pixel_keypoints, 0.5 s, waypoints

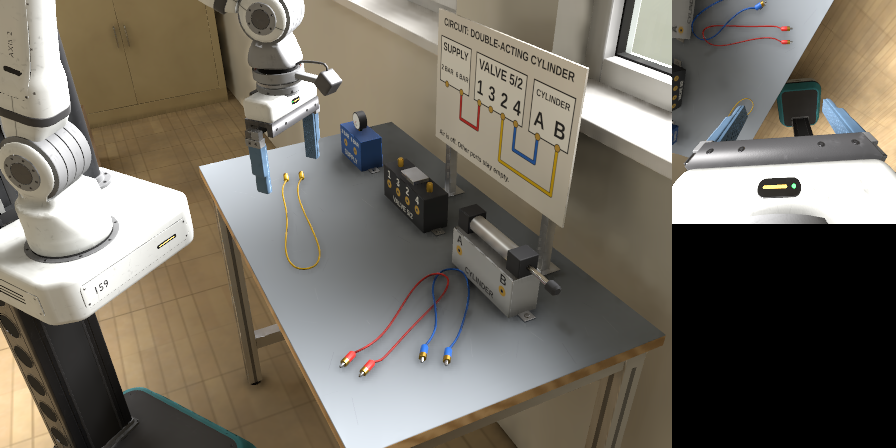R -69 -85 929, 6 84 54, -54 48 -69, 110. Base. Camera 765, -6 -84 -54

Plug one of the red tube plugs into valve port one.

R449290497492390475431432502 B501500500
